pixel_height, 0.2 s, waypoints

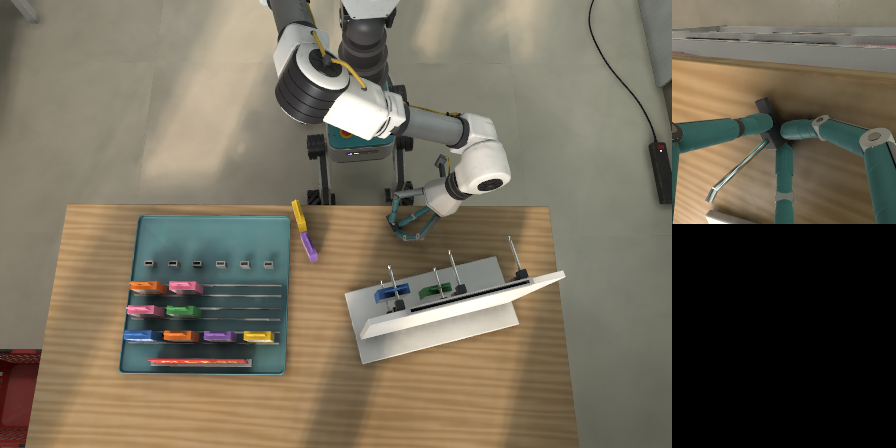R 150 1128 350, -46 88 -11, 78 35 -52, 13, tips 0 -18 199, 3 2 198, -15 9 199. Base. Camera 1139, 0 95 30, 100 0 0

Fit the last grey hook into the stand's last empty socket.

R398223011500500500522t500497500i523513502m496502500 B500500500
